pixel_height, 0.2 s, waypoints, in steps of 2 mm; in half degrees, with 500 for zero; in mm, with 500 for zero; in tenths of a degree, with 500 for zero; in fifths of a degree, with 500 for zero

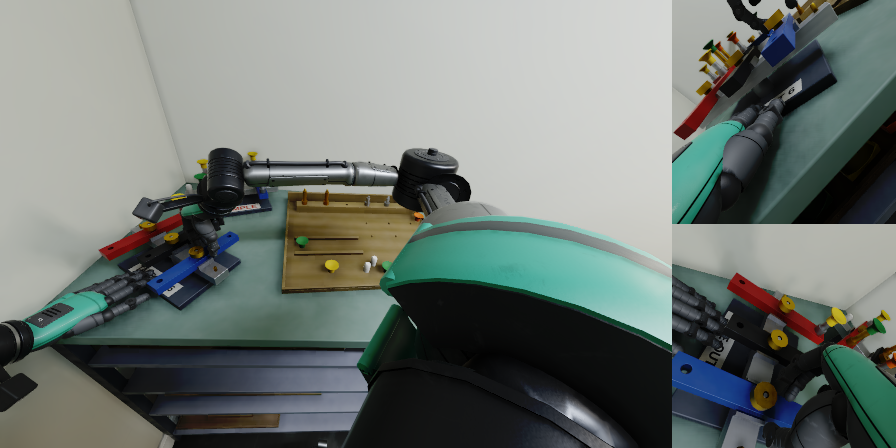R -242 349 364, 0 100 0, -80 0 60, 30, tips 16 25 124, 24 71 126, 6 70 125, -10 40 66, -21 39 60. L -387 474 247, 5 95 31, -25 31 -92, 30, tips 55 -104 74, 27 -144 97, 4 -154 101, -18 -146 97, -39 -121 88. Base. Head -55 31. Camera 1303, 6 58 81, 99 -11 0

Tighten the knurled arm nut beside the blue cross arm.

R192246476500500499499t499499500i499498499m500499499r500500500l500500500 L123334402487501501485t500500500i501512512m502529523r499501501l499498497 B500500500
